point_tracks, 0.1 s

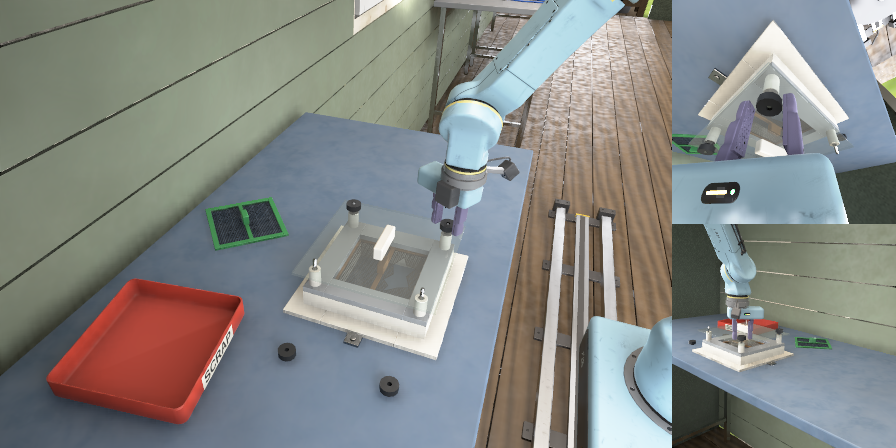R 198 4 830, 0 82 58, 61 46 -65, 35. Base. Camera 585, 0 -81 -58
0: (464.6, 161.3, 0.761)
1: (441.8, 218.0, 0.848)
2: (467.0, 233.2, 0.812)
base: (0.000, 0.000, 0.000)

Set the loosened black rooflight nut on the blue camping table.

0: (460.3, 162.2, 0.759)
1: (444.6, 217.2, 0.850)
2: (455.7, 236.2, 0.806)
